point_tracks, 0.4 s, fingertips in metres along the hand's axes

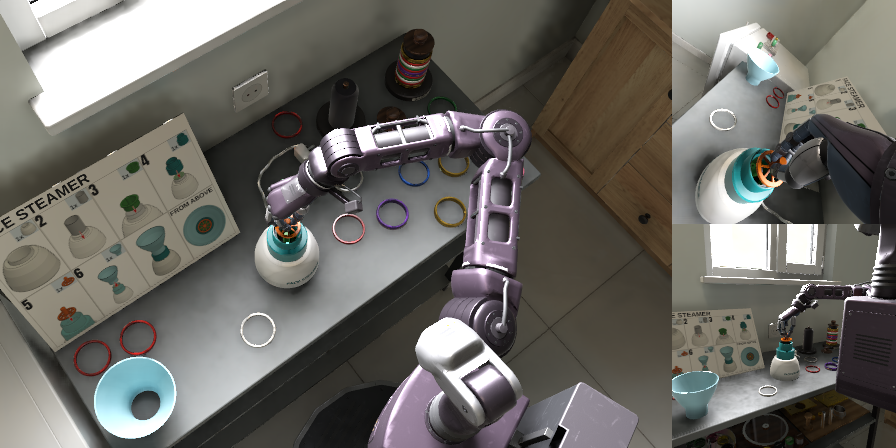R -87 -2 1222, -7 40 91, -93 31 -21, 3, tips 13 30 104, 20 42 105, 5 47 105, -9 35 47, -18 35 43. Base. Camera 1306, 7 -40 -91
0: (287.6, 192.5, 1.112)
1: (292.8, 219.7, 1.224)
2: (281.0, 223.6, 1.220)
3 thumb: (0.013, 0.030, 0.104)
4 index: (0.020, 0.042, 0.105)
5 middle: (0.005, 0.047, 0.105)
6 ring: (-0.009, 0.035, 0.047)
7 little: (-0.018, 0.035, 0.043)
base: (0.000, 0.000, 0.000)

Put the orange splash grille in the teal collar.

0: (288.4, 193.4, 1.113)
1: (292.0, 221.0, 1.225)
2: (281.6, 224.4, 1.221)
3 thumb: (0.014, 0.039, 0.101)
4 index: (0.019, 0.039, 0.104)
5 middle: (0.005, 0.040, 0.101)
6 ring: (-0.009, 0.036, 0.047)
7 little: (-0.018, 0.034, 0.043)
